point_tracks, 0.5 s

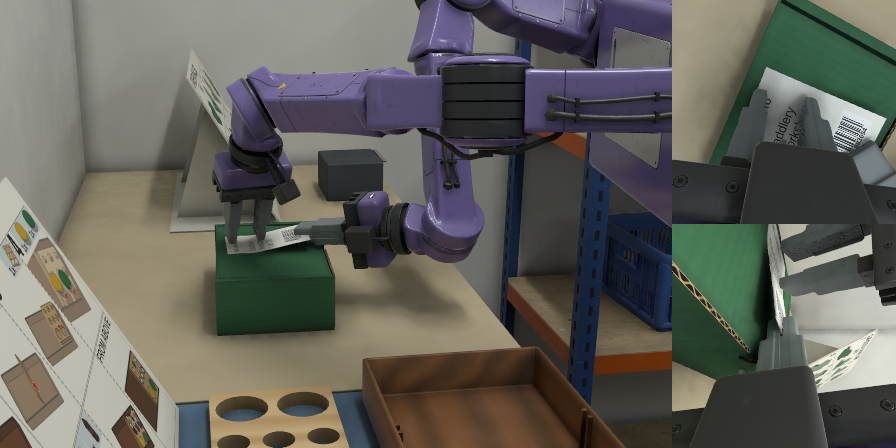R -42 11 1295, -91 4 41, -17 -93 -31, 0. L -126 8 1289, -16 76 63, 92 -12 37, 30. Base. Camera 484, 0 -96 -30
0: (385.4, 228.3, 1.246)
1: (306.5, 237.9, 1.298)
2: (303.8, 224.3, 1.291)
10: (252.9, 159.2, 1.213)
11: (261.5, 226.4, 1.298)
12: (226.9, 230.7, 1.280)
base: (0.000, 0.000, 0.000)

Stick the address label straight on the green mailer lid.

0: (391.2, 225.5, 1.243)
1: (312.6, 239.1, 1.297)
2: (308.4, 217.5, 1.287)
10: (253.3, 163.8, 1.215)
11: (261.5, 230.7, 1.300)
12: (227.1, 234.9, 1.282)
